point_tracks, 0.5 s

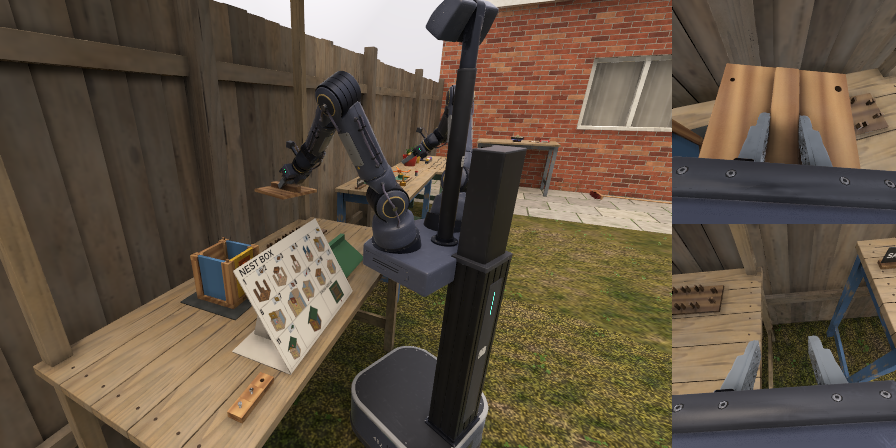R 369 -336 1674, -69 48 54, 44 -32 84, 50. L -201 -156 1246, -55 43 72, 70 -23 67, 29. Base. Camera 641, 0 -94 -35
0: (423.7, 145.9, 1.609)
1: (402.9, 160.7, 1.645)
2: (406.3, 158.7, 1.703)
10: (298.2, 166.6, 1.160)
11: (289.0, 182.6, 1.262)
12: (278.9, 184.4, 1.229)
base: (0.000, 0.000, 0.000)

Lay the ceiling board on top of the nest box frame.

0: (423.6, 145.9, 1.609)
1: (402.8, 160.7, 1.645)
2: (406.2, 158.7, 1.704)
10: (293.2, 188.2, 1.113)
11: (274.8, 204.8, 1.186)
12: (271.6, 206.2, 1.169)
